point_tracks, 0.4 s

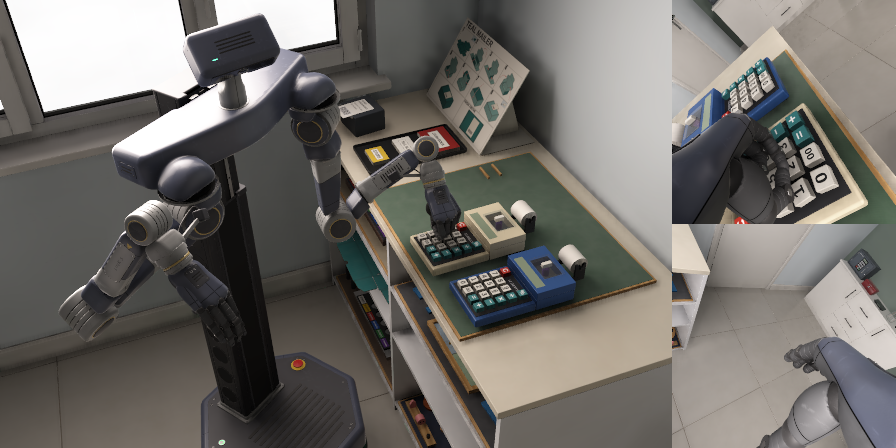R -230 188 1539, 8 78 62, 80 32 -50, 96, tips 15 -12 123, 21 106 124, 4 106 125, -13 107 122, -28 104 102. L 271 34 2101, 7 78 62, -33 -57 75, 0, tips 16 -41 106, 19 -51 107, 7 -45 62, -10 -44 56, -22 -42 51. Base. Camera 1406, -7 -78 -62
0: (205.8, 273.7, 1.465)
1: (195.5, 308.3, 1.568)
2: (238.8, 331.2, 1.510)
3: (0.015, -0.012, 0.123)
4: (0.021, 0.106, 0.124)
5: (0.004, 0.106, 0.125)
6: (-0.013, 0.107, 0.122)
7: (-0.028, 0.104, 0.102)
10: (437.5, 199.8, 2.026)
11: (435.4, 233.7, 2.108)
12: (438.6, 238.1, 2.093)
13: (0.016, -0.041, 0.106)
14: (0.019, -0.051, 0.107)
15: (0.007, -0.045, 0.062)
16: (-0.010, -0.044, 0.056)
17: (-0.022, -0.042, 0.051)
base: (0.000, 0.000, 0.000)

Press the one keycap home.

0: (206.1, 273.8, 1.465)
1: (195.6, 308.4, 1.569)
2: (239.0, 331.2, 1.510)
10: (433.5, 196.1, 2.046)
11: (431.6, 229.8, 2.128)
12: (434.7, 234.2, 2.113)
13: (0.018, -0.041, 0.105)
14: (0.020, -0.051, 0.106)
15: (0.007, -0.046, 0.062)
16: (-0.011, -0.044, 0.055)
17: (-0.021, -0.042, 0.050)
